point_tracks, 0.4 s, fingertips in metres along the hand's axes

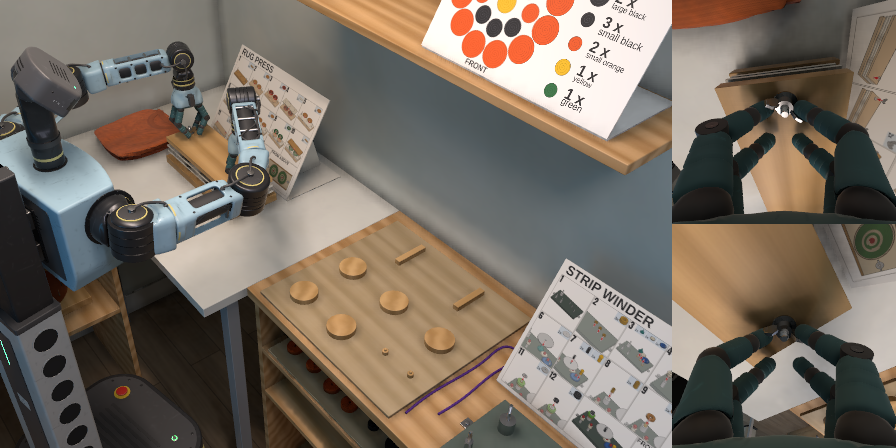R -234 -121 1982, -1 83 56, 100 -1 3, 20, tips 15 -18 131, 19 18 131, -19 17 131, -19 -17 131. L -415 -271 2168, 3 82 57, 86 -31 41, 18, tips 19 17 132, 19 -17 131, -19 -16 131, -19 16 131. Base. Camera 1257, 1 -78 -63
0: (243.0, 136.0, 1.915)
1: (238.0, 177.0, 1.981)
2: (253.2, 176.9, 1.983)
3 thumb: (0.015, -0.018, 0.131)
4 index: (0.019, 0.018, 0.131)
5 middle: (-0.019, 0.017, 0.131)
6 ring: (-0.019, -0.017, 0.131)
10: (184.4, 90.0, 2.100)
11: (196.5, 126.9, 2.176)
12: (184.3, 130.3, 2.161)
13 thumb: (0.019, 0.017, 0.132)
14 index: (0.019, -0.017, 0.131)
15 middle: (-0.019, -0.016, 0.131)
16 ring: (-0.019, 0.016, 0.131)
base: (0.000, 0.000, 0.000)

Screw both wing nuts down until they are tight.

0: (243.4, 136.4, 1.915)
1: (241.6, 177.8, 1.980)
2: (251.0, 177.2, 1.982)
3 thumb: (0.021, -0.013, 0.129)
4 index: (0.019, 0.010, 0.129)
5 middle: (-0.019, 0.017, 0.132)
10: (184.1, 90.1, 2.100)
11: (195.6, 127.5, 2.174)
12: (183.9, 130.1, 2.162)
13 thumb: (0.019, 0.015, 0.132)
14 index: (0.019, -0.016, 0.131)
15 middle: (-0.019, -0.017, 0.131)
16 ring: (-0.019, 0.017, 0.131)
